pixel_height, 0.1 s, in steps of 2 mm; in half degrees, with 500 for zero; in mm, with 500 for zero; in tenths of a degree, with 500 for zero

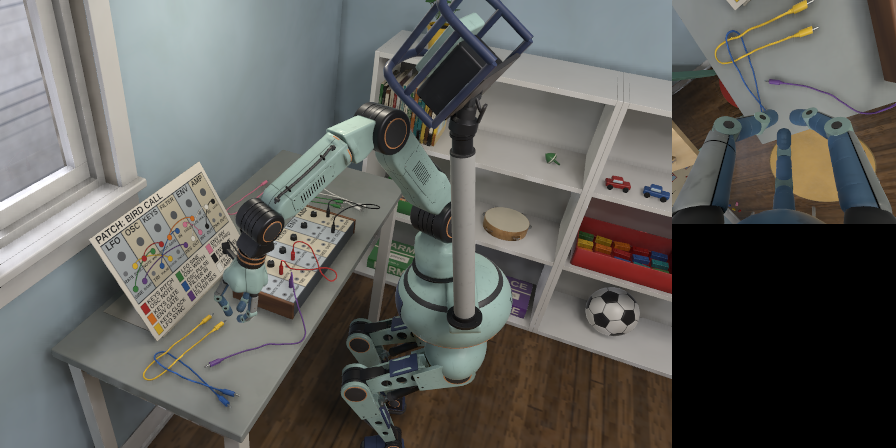R -160 881 880, -21 98 -3, 97 21 15, 17, tips 0 -17 146, 14 8 146, -14 8 146. Base. Camera 1787, 4 58 81, 100 -7 0

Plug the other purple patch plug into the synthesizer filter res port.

R227331430498468504501t500500500i500500500m500500500
